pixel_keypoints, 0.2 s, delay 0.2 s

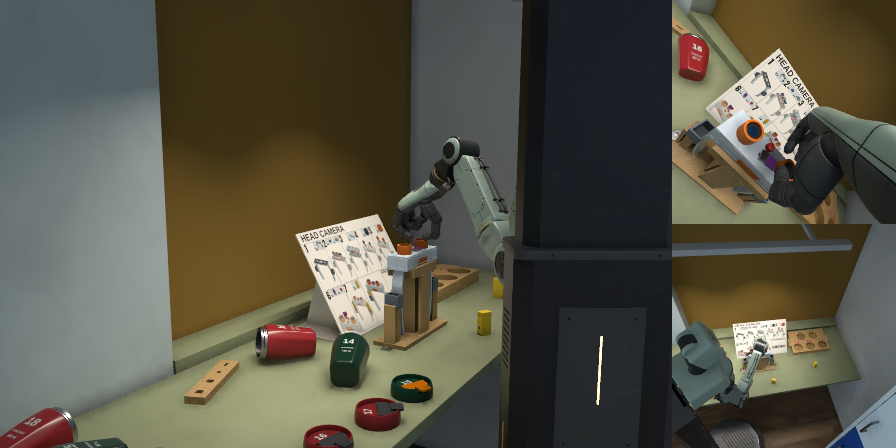R 212 41 1673, 14 92 37, -87 -6 49, 13, tips 23 34 129, 23 79 131, 8 52 89, -13 48 80. Base. Camera 1327, -1 -99 -16

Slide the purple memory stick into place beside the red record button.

R574463495589525499574524502t500501500i500500500m500500500r500500500 B500500500
